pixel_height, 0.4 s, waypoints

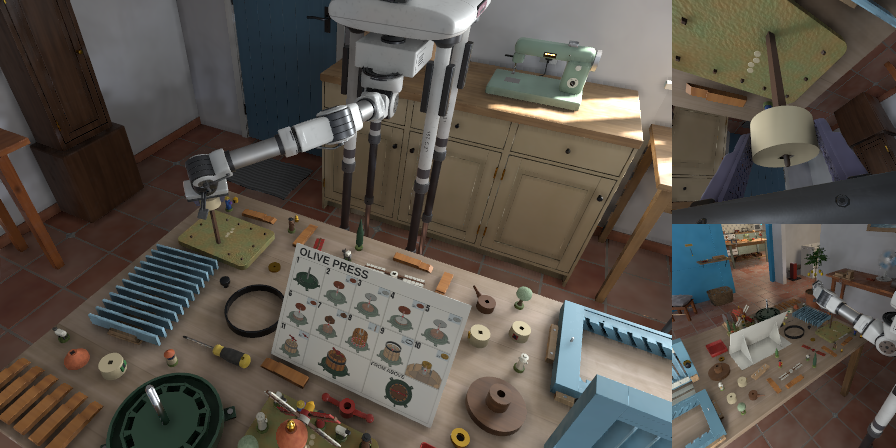R -357 775 1025, -17 81 55, -95 1 -30, 58. Base. Camera 972, 1 64 77, 100 -2 0

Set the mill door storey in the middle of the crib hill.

R214225097500500500496
